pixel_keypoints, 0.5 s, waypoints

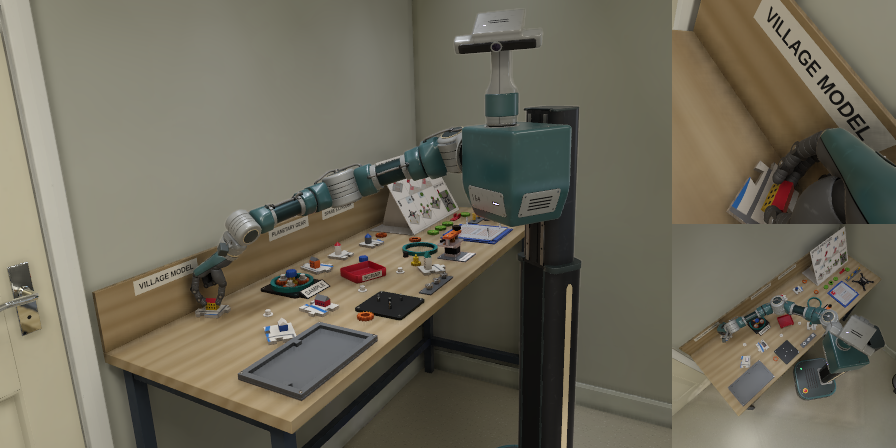R -329 202 1497, 6 96 26, -98 1 18, 23, tips 16 28 123, 23 64 124, 6 69 124, -10 40 59, -21 40 54. Base. Camera 582, -7 -97 -25

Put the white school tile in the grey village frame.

R370543500380608501371608499t500515496i500498499m499493498r500501497l500502497 B500500500
